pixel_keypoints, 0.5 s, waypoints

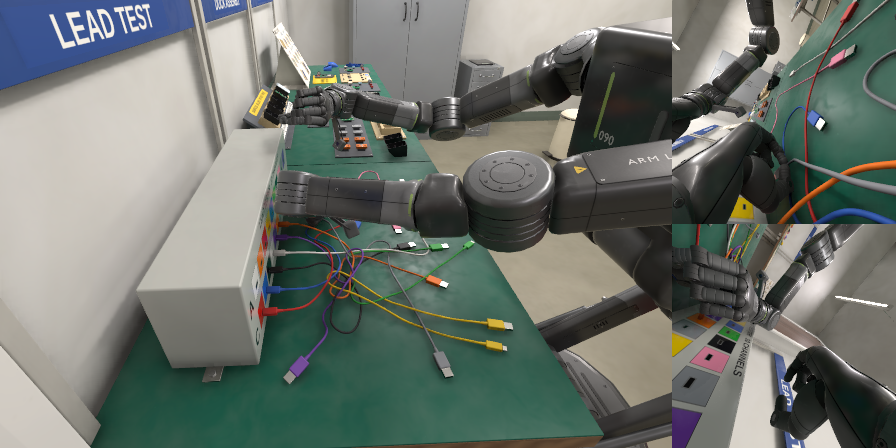R -110 -208 707, -88 26 -39, 46 29 -84, 10, tips 17 29 107, 17 65 108, 6 44 74, -10 40 66, -21 40 60. L -38 -14 782, -22 49 84, -52 67 -53, 0, tips 18 -38 107, 19 -51 109, 7 -44 67, -10 -40 60, -21 -39 54. Base. Camera 431, -2 -83 -56

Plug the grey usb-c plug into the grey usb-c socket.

R497333500442345504448346496t500500500i500500500m500500500r500500499l500500500 L494435494480488493485479493t501490494i502510493m500499496r499498497l500498497 B500500500
